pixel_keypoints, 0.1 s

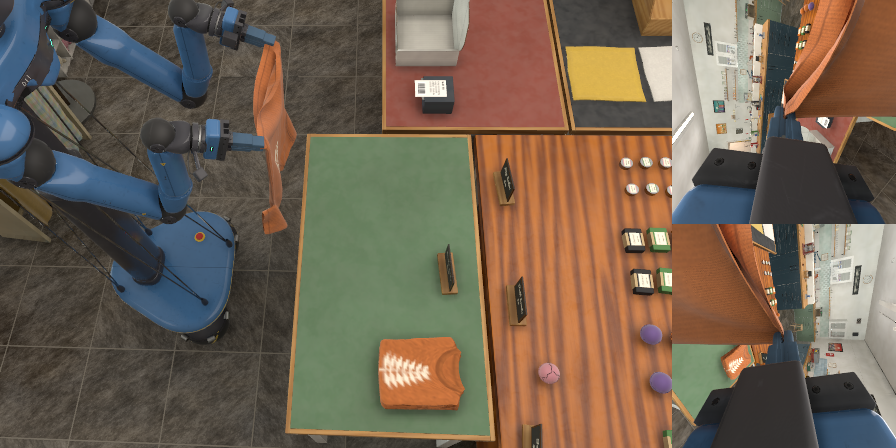R -181 -188 1281, 95 4 31, 29 -45 -85, 3. L -170 -470 1415, 94 27 20, -29 36 89, 4. Base. Camera 1699, -5 -43 -90

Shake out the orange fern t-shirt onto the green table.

R372373501423383499425377503 L390205500435234503436223498 B501500500
